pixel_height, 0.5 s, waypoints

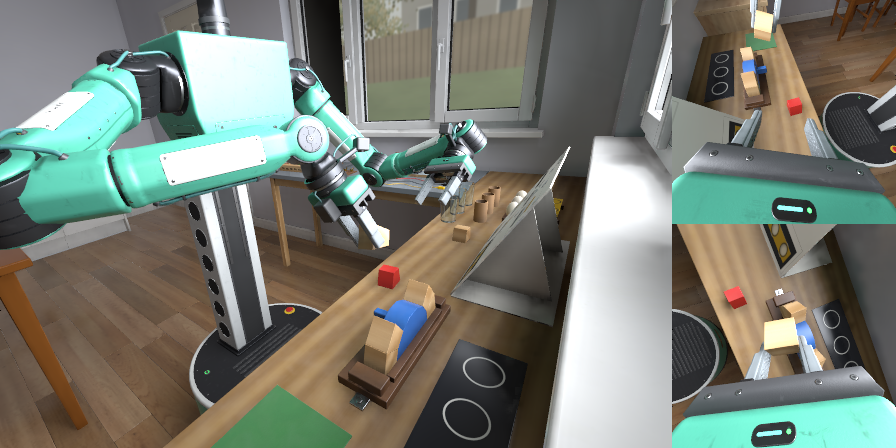R 38 242 525, 47 88 6, 61 -27 -74, 39. L 213 245 740, -60 58 -55, -55 20 81, 64. Base. Camera 430, -3 37 93, 100 8 0

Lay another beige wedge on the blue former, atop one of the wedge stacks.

R383274149471492557461 L459204118523475499500 B500500500
